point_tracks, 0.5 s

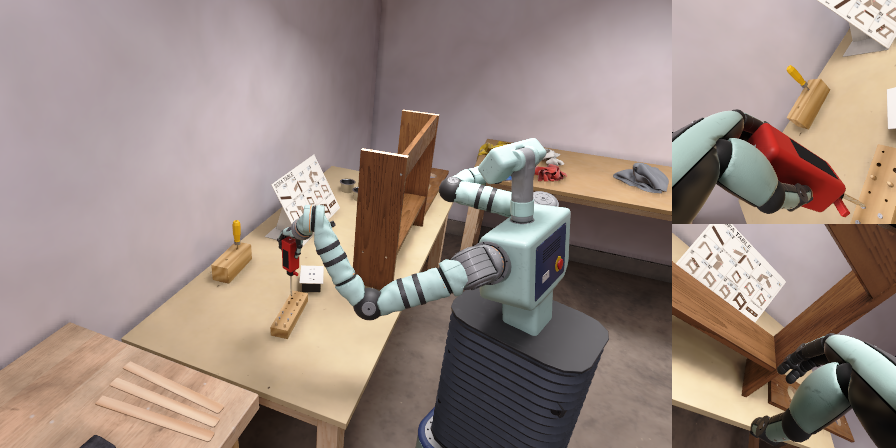R 559 -142 1935, -23 76 61, -70 -56 45, 50, tips 12 8 104, 18 70 105, 3 70 106. L -140 87 1470, -10 84 54, 73 43 -54, 37, tips 12 -16 105, 17 -67 106, 3 -65 106. Base. Camera 1787, 4 -88 -47
0: (483.2, 164.0, 1.863)
1: (478.0, 193.0, 1.920)
2: (464.0, 184.0, 1.951)
3: (0.012, 0.008, 0.104)
4: (0.018, 0.070, 0.105)
5: (0.003, 0.070, 0.106)
10: (291.9, 218.4, 1.405)
11: (296.4, 255.1, 1.454)
12: (284.0, 246.6, 1.485)
13: (0.012, -0.016, 0.105)
14: (0.017, -0.067, 0.106)
15: (0.003, -0.065, 0.106)
base: (0.000, 0.000, 0.000)

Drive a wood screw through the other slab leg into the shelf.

0: (483.3, 164.0, 1.863)
1: (478.2, 193.0, 1.920)
2: (464.1, 184.0, 1.951)
3: (0.013, 0.007, 0.104)
10: (292.1, 229.4, 1.424)
11: (294.9, 264.3, 1.477)
12: (285.8, 258.0, 1.500)
13: (0.013, -0.043, 0.097)
14: (0.017, -0.064, 0.106)
15: (0.004, -0.050, 0.102)
